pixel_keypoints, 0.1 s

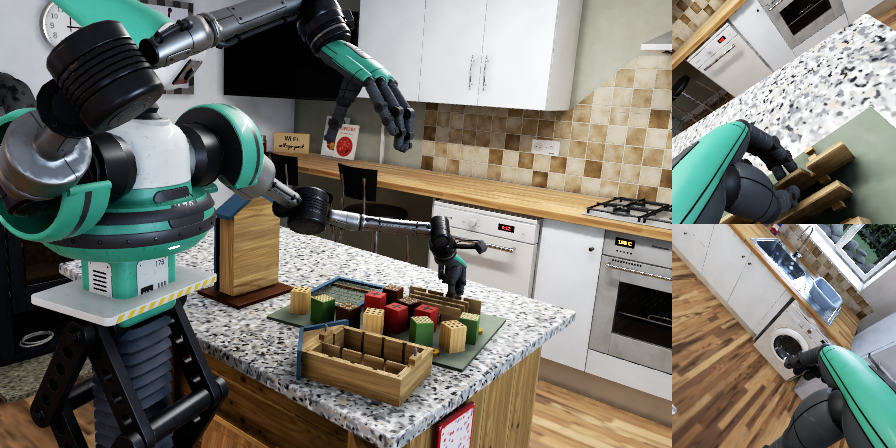R 44 -123 894, -5 97 23, 89 15 -43, 96, tips 15 -12 123, 21 106 124, 4 106 125, -13 107 122, -28 104 102. L 313 191 1660, -4 97 23, -50 18 -85, 11, tips 15 -34 124, 24 -60 126, 6 -59 126, -10 -40 66, -21 -39 59. Base. Camera 608, 5 -97 -23

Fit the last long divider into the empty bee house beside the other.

R535242500 L619541500615607503617604497t500495500i500506500m500506500r500500500l500500500 B500500500
